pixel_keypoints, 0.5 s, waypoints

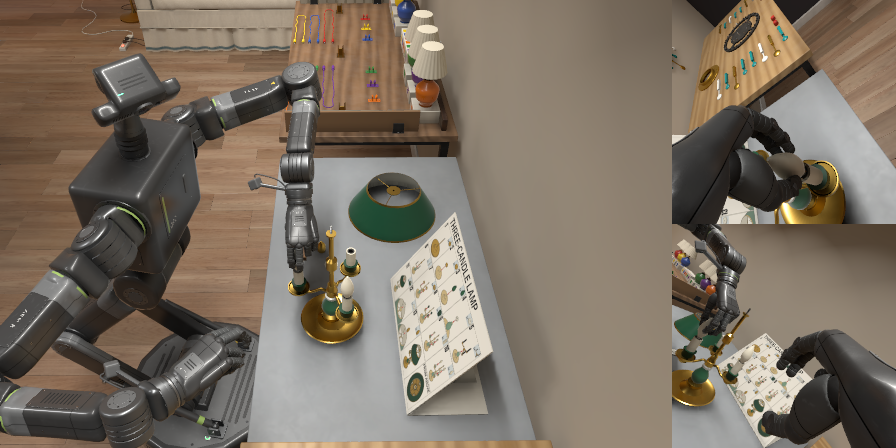R -191 243 992, 43 22 87, 51 -86 -3, 49, tips 15 15 124, 24 79 125, 6 78 125, -10 40 66, -22 39 60. L -96 83 1304, 0 72 69, -7 -69 72, 24, tips 16 -28 124, 24 -66 125, 6 -67 125, -10 -41 57, -22 -41 52. Base. Camera 1197, 0 -73 -69

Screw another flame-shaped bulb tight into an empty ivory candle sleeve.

R353693500t500500500i500500500m500500500r500500500l500500500 L458497500465546494456555506t499490498i500503499m500503499r500499499l500500499 B500500500
